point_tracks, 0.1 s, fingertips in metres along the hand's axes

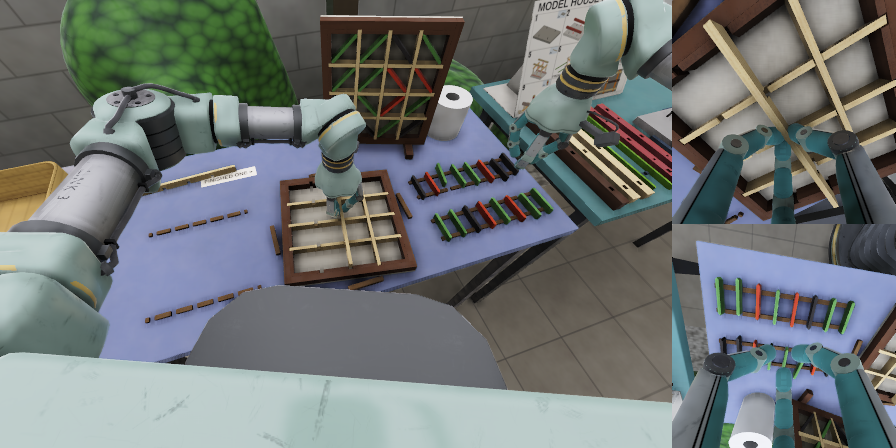R 382 -136 587, 0 54 84, -100 -6 4, 20, tips 0 -18 147, 16 9 146, -16 9 146. L 7 -37 673, 2 54 84, 99 -12 5, 1, tips 0 12 146, 5 -5 145, -5 -4 145. Base. Camera 599, 0 -54 -84
0: (561.4, 103.9, 0.486)
1: (532.5, 156.7, 0.586)
2: (512.4, 155.7, 0.587)
3 thumb: (0.000, -0.018, 0.147)
4 index: (0.016, 0.009, 0.146)
5 middle: (-0.016, 0.009, 0.146)
10: (337.1, 172.0, 0.572)
11: (342.4, 206.8, 0.674)
12: (333.5, 207.9, 0.673)
13 thumb: (0.000, 0.012, 0.146)
14 index: (0.005, -0.005, 0.145)
15 middle: (-0.005, -0.004, 0.145)
base: (0.000, 0.000, 0.000)

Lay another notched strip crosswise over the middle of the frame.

0: (561.4, 103.9, 0.486)
1: (532.6, 156.7, 0.586)
2: (512.4, 155.7, 0.587)
3 thumb: (0.000, -0.018, 0.146)
10: (338.1, 173.9, 0.577)
11: (348.5, 207.6, 0.679)
12: (328.2, 209.7, 0.677)
13 thumb: (0.000, -0.012, 0.129)
14 index: (-0.023, 0.014, 0.119)
15 middle: (0.024, 0.013, 0.118)
